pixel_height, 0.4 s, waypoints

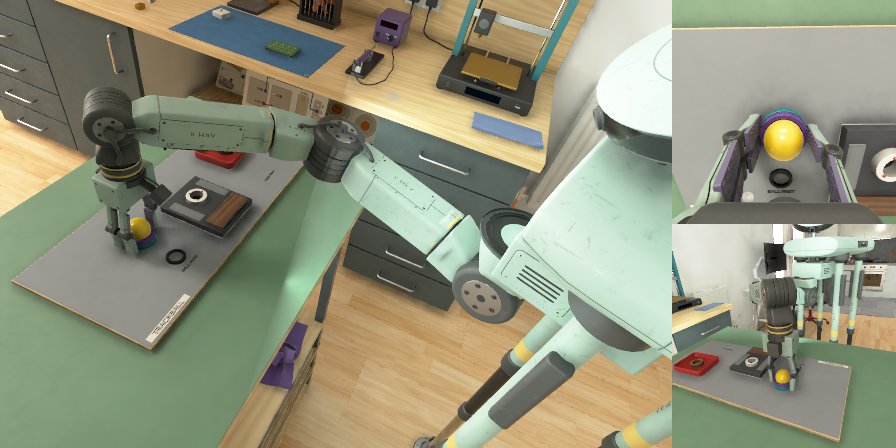R -283 627 555, 0 100 0, 39 0 92, 56. Base. Camera 659, 10 70 70, 99 -15 0

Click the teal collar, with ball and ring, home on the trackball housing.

R133212081500500500490 B500500500
